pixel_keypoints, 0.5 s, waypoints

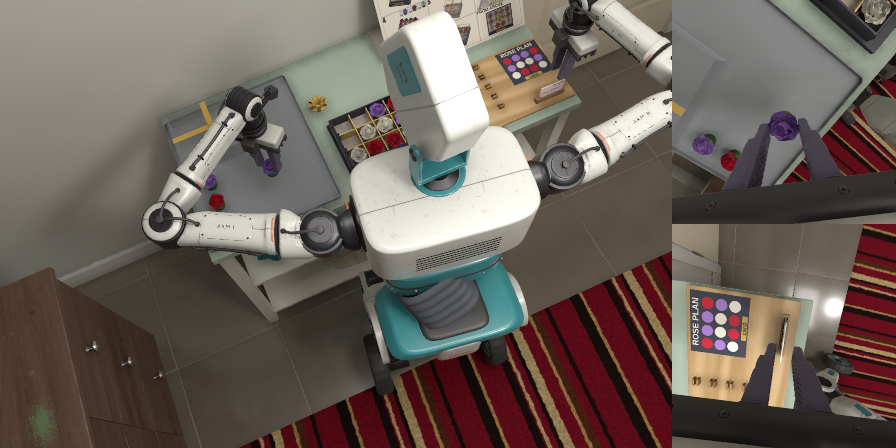R 573 -395 1557, 10 39 92, 38 83 -40, 22. L -168 -152 1518, 10 40 91, 92 31 -24, 40. Base. Camera 1461, -11 -39 -92

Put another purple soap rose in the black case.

R732223500716260500725278500 L484302525499346524481338522 B500500500
